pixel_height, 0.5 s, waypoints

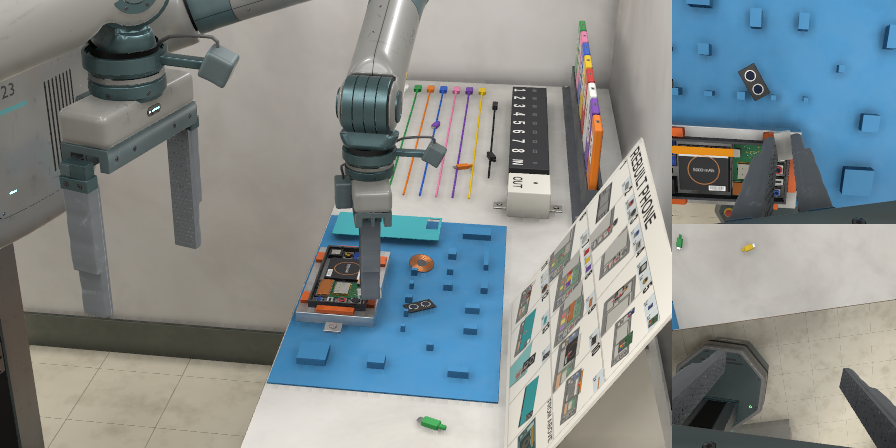R -175 454 846, 0 100 0, -43 0 -90, 128. L 40 715 1270, 1 100 -1, 5 -1 -100, 17. Base. Camera 768, 0 44 90, 100 1 0

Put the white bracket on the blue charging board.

R145264314 L365236057501523500493 B500500500
